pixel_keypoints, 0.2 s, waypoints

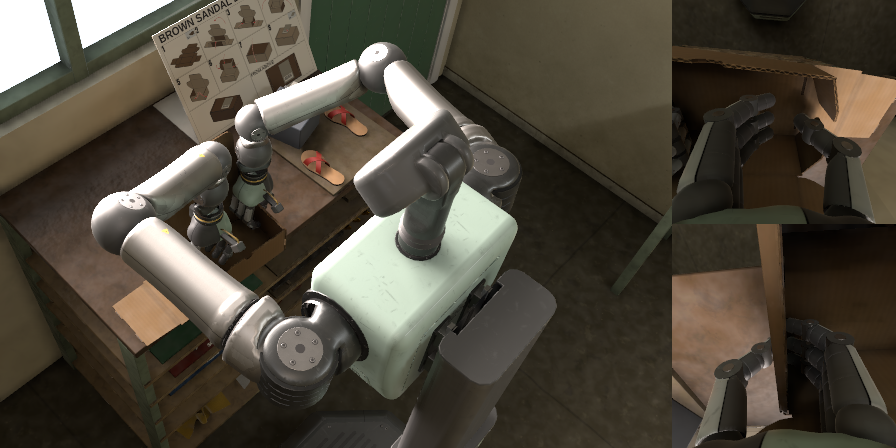R -192 -22 1810, -9 57 81, -70 55 -46, 4, tips 0 -13 145, 23 9 146, 0 9 145, -23 8 145. L -278 73 1680, -13 62 77, -67 52 -53, 22, tips 0 21 145, 23 -19 147, 0 -19 147, -23 -19 147. Base. Camera 2348, 8 -58 -81

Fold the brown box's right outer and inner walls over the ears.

R418437500420481499415487501t500518492i500489496m500488494r500492496 L374510516365569515382551516t500500500i500500500m500500500r500500500 B500500500
